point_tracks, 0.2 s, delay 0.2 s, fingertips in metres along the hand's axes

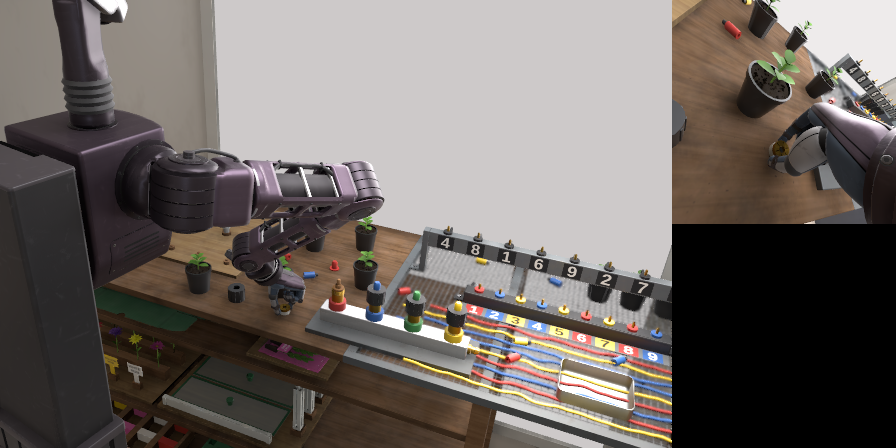R -111 181 1314, -5 89 45, 76 -26 59, 10, tips 13 22 105, 13 53 106, 6 36 58, -8 34 52, -18 34 47. Base. Camera 773, 5 -89 -45
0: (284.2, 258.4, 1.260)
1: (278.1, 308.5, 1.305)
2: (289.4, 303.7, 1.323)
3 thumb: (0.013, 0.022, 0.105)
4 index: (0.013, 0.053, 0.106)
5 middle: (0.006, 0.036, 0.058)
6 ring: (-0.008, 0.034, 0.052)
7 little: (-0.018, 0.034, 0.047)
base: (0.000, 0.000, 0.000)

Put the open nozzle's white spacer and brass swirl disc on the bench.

0: (284.1, 258.5, 1.261)
1: (277.4, 308.9, 1.304)
2: (289.9, 303.6, 1.324)
3 thumb: (0.013, 0.019, 0.105)
4 index: (0.013, 0.055, 0.106)
5 middle: (0.006, 0.036, 0.059)
6 ring: (-0.008, 0.034, 0.053)
7 little: (-0.018, 0.033, 0.047)
